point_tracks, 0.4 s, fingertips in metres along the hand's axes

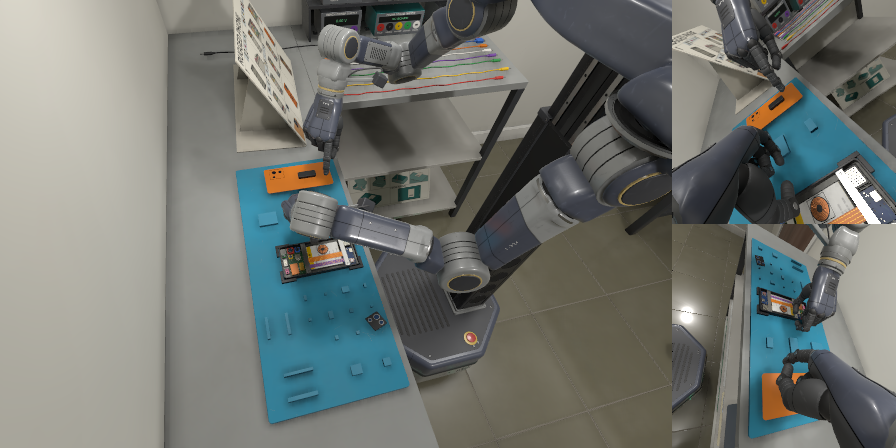R -15 -183 896, 1 42 91, -34 86 -39, 0, tips 33 78 94, 29 110 121, 5 40 64, -10 37 59, -22 38 55. L -58 11 820, -5 57 82, 24 80 -55, 11, tips 18 -28 107, 18 -65 108, 6 -43 74, -10 -40 66, -21 -39 59. Base. Camera 1518, 5 -57 -82
0: (327.3, 114.7, 0.787)
1: (330.3, 145.3, 0.900)
2: (327.5, 151.6, 0.892)
3 thumb: (0.033, 0.078, 0.094)
4 index: (0.029, 0.110, 0.121)
5 middle: (0.005, 0.040, 0.064)
6 ring: (-0.010, 0.037, 0.059)
7 little: (-0.022, 0.038, 0.055)
10: (308.5, 193.7, 0.722)
11: (310.7, 233.5, 0.811)
12: (307.9, 222.3, 0.828)
13 thumb: (0.018, -0.028, 0.107)
14 index: (0.018, -0.065, 0.108)
15 middle: (0.006, -0.043, 0.074)
16 ring: (-0.010, -0.040, 0.066)
17 little: (-0.021, -0.039, 0.059)
base: (0.000, 0.000, 0.000)

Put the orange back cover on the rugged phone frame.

0: (323.5, 102.0, 0.804)
1: (327.3, 133.4, 0.917)
2: (324.4, 139.5, 0.910)
3 thumb: (0.033, 0.078, 0.095)
7 little: (-0.022, 0.037, 0.055)
10: (300.6, 159.7, 0.777)
11: (303.2, 200.3, 0.867)
12: (300.7, 190.4, 0.884)
